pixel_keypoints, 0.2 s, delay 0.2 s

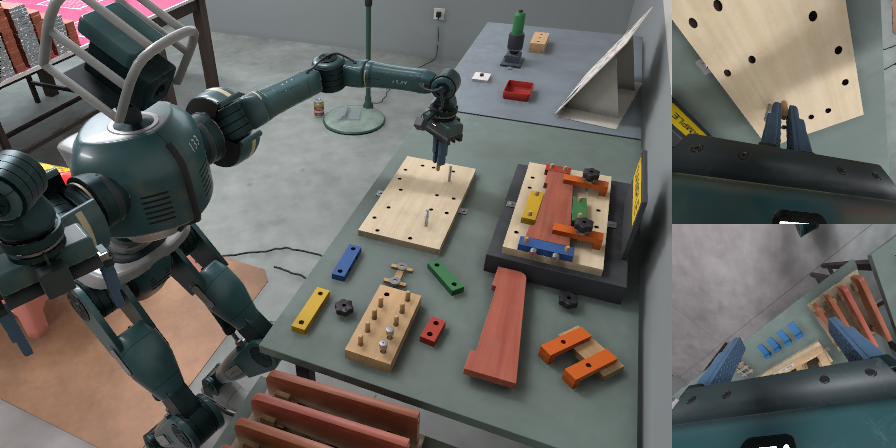R -344 125 715, 4 80 60, 75 -42 51, 110. L 272 -171 1446, 3 80 60, -46 -52 72, 9. Base. Camera 1605, -3 -80 -60

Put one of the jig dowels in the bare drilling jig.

R204536500 L592330545586388540592392545 B500500500
